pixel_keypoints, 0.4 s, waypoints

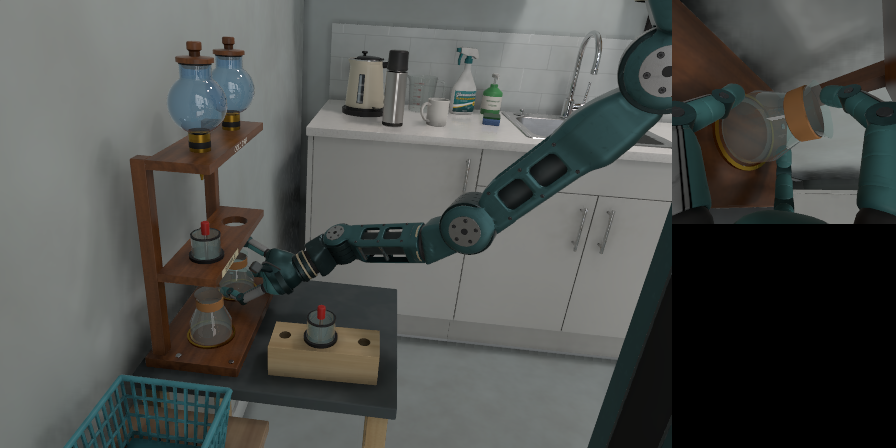R -211 100 1048, -88 2 48, 29 -76 58, 84, tips 0 -51 152, 41 24 152, -45 26 152. Camera 588, 5 -92 -40

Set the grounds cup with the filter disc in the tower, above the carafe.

R447570500390602496411535504t500494500i507504500m495503500
